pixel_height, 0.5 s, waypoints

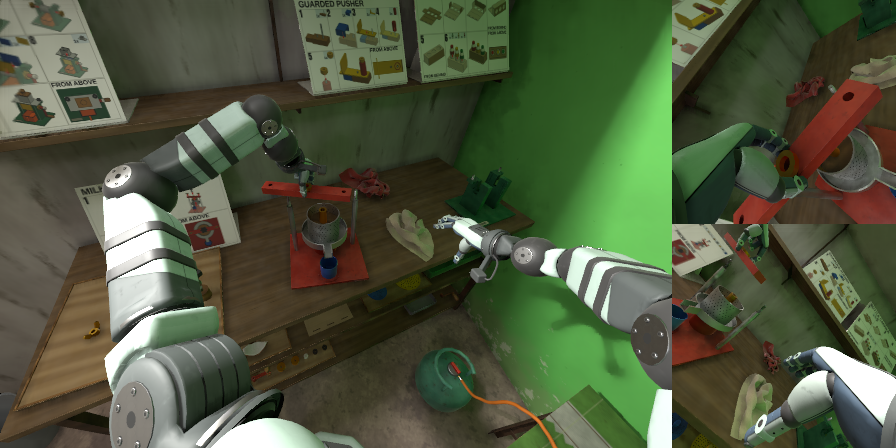R 286 465 417, -15 91 37, -33 -40 85, 81, tips 13 -10 103, 18 89 104, 3 90 105, -11 90 102. L -82 397 555, 0 100 0, -17 0 -99, 30, tips 13 -18 105, 20 -61 105, 6 -61 105, -8 -37 47. Base. Head 37 44. Camera 710, 0 69 72, 100 0 0

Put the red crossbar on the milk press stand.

R446241246501499500500t500500500 L320180309501464500485t502477494i499512497m499511496r500500500 B500500500
